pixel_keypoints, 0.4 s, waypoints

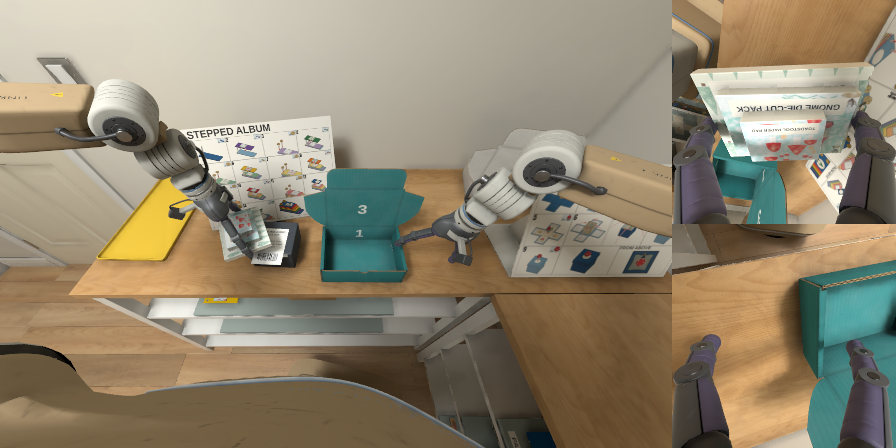R 229 68 570, -21 50 84, -95 -29 -7, 126, tips 0 -75 146, 0 74 147. L -234 15 563, 19 56 81, -43 -69 58, 126, tips 0 77 145, 0 -76 145. Base. Head 12 50. Camera 573, 0 -64 -77

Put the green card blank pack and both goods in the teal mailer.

R620504499615551499562526499t500500500i500500500 L376462498401480495411539503t500488504i500519506 B534423537
